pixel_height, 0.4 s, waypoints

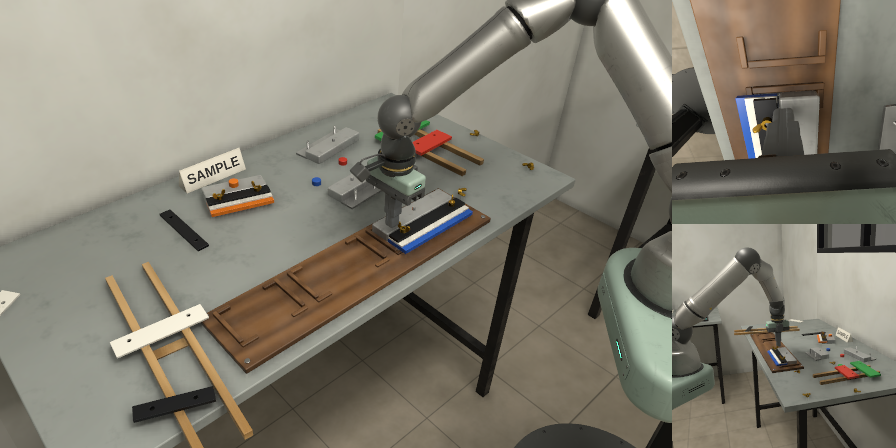R 110 706 933, 0 100 0, -66 0 75, 0. Camera 768, 0 61 79, 100 0 0

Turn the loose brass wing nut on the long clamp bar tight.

R407215062500500500501
